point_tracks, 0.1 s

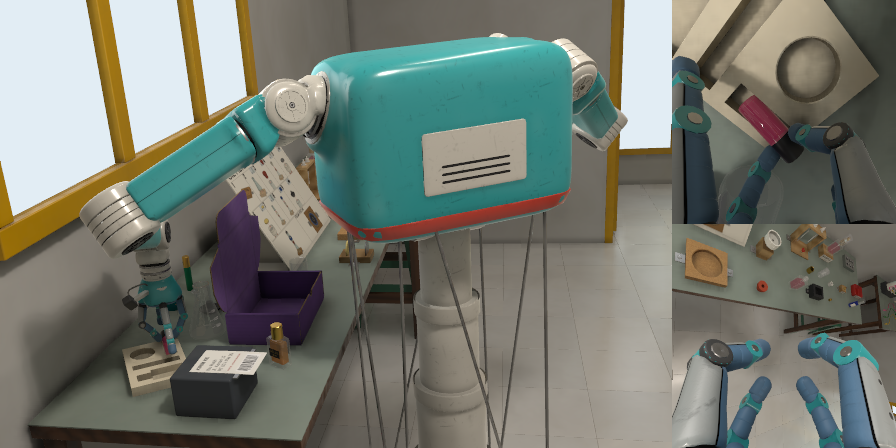R 297 -303 1915, -33 45 83, 76 -39 52, 36, tips 0 -24 123, 25 0 123, 0 25 123, -25 0 123. L -341 222 1502, 8 95 29, -93 18 -31, 15, tips 0 14 123, 85 0 117, 0 -14 123, -75 0 122. Base. Camera 685, -8 -95 -31
0: (473.9, 76.0, 1.815)
1: (443.6, 108.1, 1.900)
2: (458.5, 101.5, 1.929)
3: (0.000, -0.024, 0.123)
4: (0.025, 0.000, 0.123)
5: (0.000, 0.025, 0.123)
6: (-0.025, 0.000, 0.123)
10: (156.1, 277.9, 1.467)
11: (156.5, 335.4, 1.497)
12: (173.8, 331.6, 1.508)
13: (0.000, 0.014, 0.123)
14: (0.085, 0.000, 0.117)
15: (0.000, -0.014, 0.123)
16: (-0.075, 0.000, 0.122)
base: (0.000, 0.000, 0.000)

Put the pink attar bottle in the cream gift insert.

10: (155.6, 277.7, 1.473)
11: (160.2, 335.7, 1.497)
12: (170.2, 333.5, 1.503)
13: (0.000, 0.004, 0.117)
14: (0.085, 0.000, 0.118)
15: (0.000, 0.001, 0.115)
